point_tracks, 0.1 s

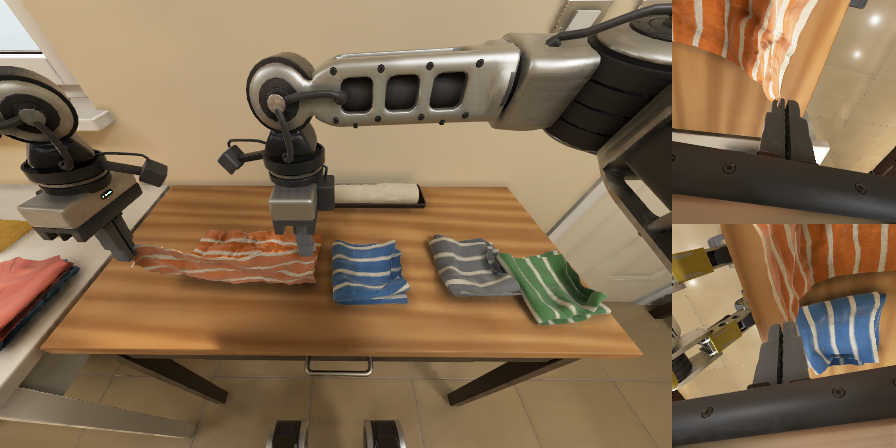R -46 34 362, 1 77 64, 1 -64 77, 2. L -328 42 368, -9 77 63, 1 63 -78, 2. Base. Head 0 46. Camera 1260, 0 -70 -72
0: (296.1, 174.3, 0.285)
1: (304.4, 250.2, 0.353)
2: (305.9, 240.1, 0.370)
10: (79.5, 182.3, 0.293)
11: (119.5, 255.4, 0.360)
12: (129.0, 245.3, 0.377)
base: (0.000, 0.000, 0.000)
head: (0.000, 0.799)

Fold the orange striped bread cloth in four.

0: (295.7, 205.0, 0.283)
1: (303.3, 281.3, 0.341)
2: (304.9, 271.2, 0.357)
10: (76.6, 211.8, 0.290)
11: (110.8, 286.3, 0.346)
12: (121.9, 275.2, 0.364)
